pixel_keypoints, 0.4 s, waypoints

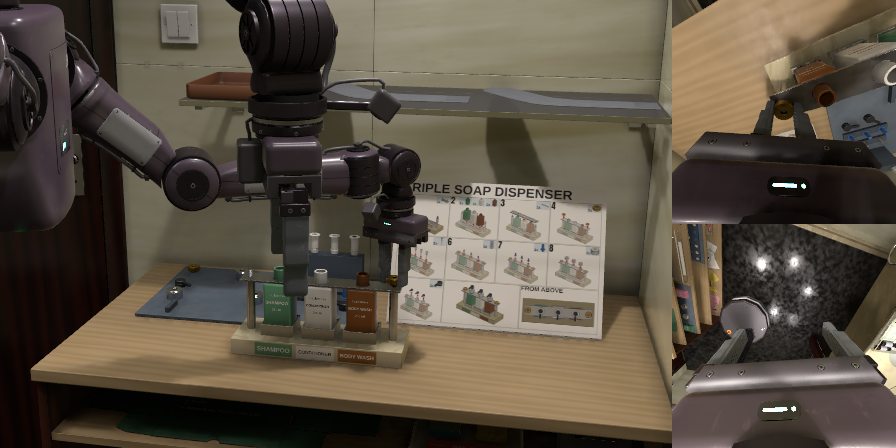R -44 34 877, -1 96 28, 15 28 -95, 110. L 105 97 1714, 0 96 28, -79 -17 59, 27. Base. Camera 721, 1 -96 -28

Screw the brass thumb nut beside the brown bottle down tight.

R451362500 L558483500549573501564582499 B500500500
